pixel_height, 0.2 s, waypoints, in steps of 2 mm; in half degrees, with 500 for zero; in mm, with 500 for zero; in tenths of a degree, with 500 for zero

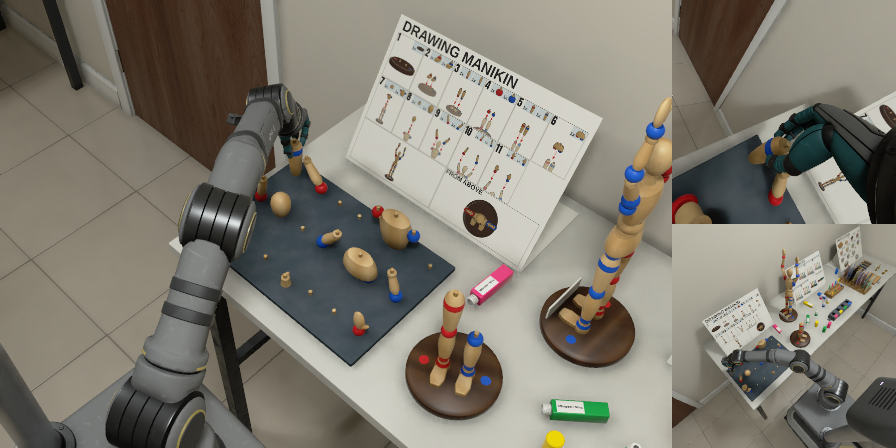R -85 1001 1062, -1 100 1, 38 0 93, 24, tips 13 20 104, 20 56 105, 5 57 105. Base. Camera 1885, -1 76 65, 100 1 0

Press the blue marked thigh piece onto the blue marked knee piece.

R294131462500500500485t500507499i499495499m500496499 B500500500
